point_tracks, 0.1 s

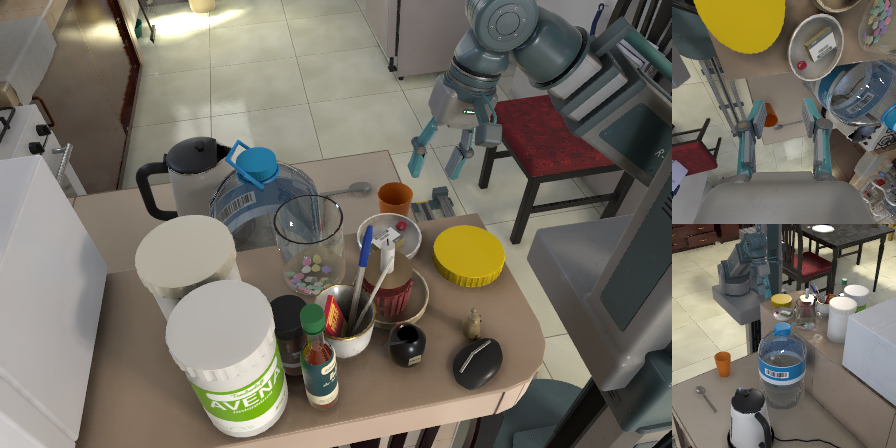R 144 -84 727, -19 71 68, -97 -2 -25, 48. Base. Camera 842, -4 -69 -72
0: (464.2, 92.8, 0.645)
1: (454.8, 166.8, 0.735)
2: (412.2, 164.3, 0.718)
base: (0.000, 0.000, 0.000)

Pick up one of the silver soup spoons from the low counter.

0: (464.8, 93.0, 0.644)
1: (455.2, 166.9, 0.735)
2: (412.6, 164.5, 0.718)
base: (0.040, 0.001, 0.000)
